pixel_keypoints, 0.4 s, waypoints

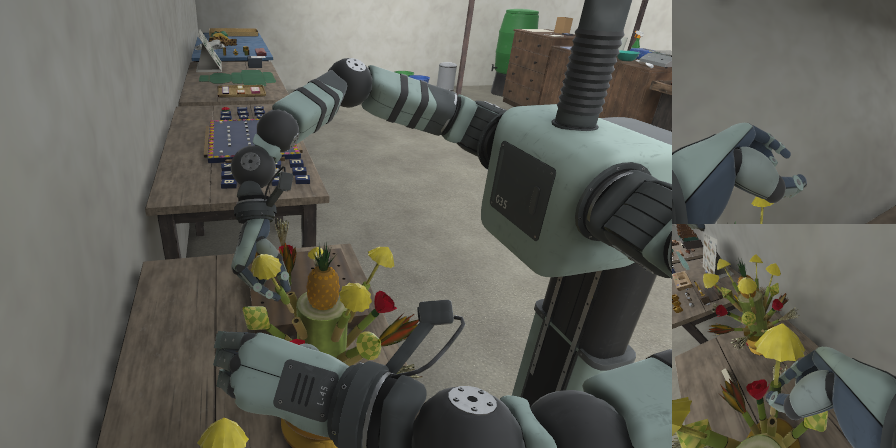R -88 102 728, 62 78 8, -71 60 -38, 2, tips 13 29 104, 13 48 105, 6 38 52, -9 36 47. L -78 111 421, -49 9 87, 83 36 43, 16, tips 13 -19 104, 13 -59 105, 6 -36 62, -9 -33 55. Base. Camera 1513, 3 -88 -47

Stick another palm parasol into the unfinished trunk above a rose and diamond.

R396510506449596504440607506t501508497i501493497m500500500r500500500 L470724498431695501391678496t500500500i500499500m500500500r500500499 B500500500
